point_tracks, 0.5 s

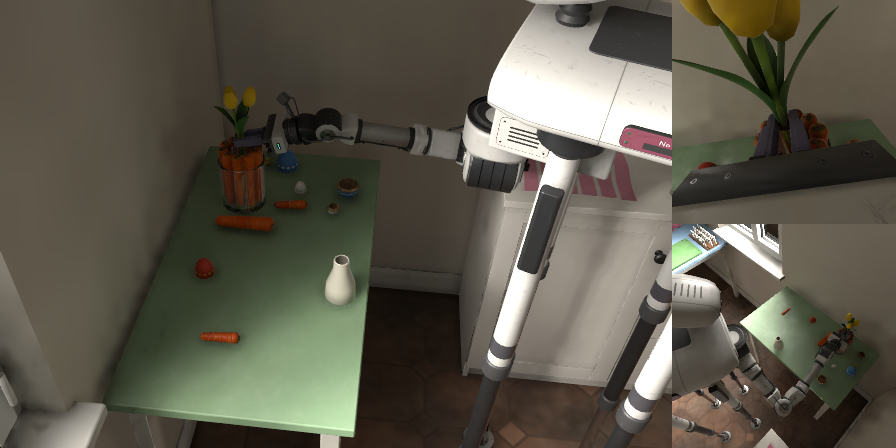R -236 -208 1674, -97 13 19, 6 -67 74, 15. Base. Camera 1161, 3 -75 -67
0: (285.9, 131.0, 1.652)
1: (237.8, 142.6, 1.661)
2: (240.1, 134.4, 1.687)
base: (0.000, 0.000, 0.000)

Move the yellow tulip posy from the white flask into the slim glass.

0: (285.9, 132.8, 1.655)
1: (237.4, 146.2, 1.659)
2: (240.7, 134.4, 1.696)
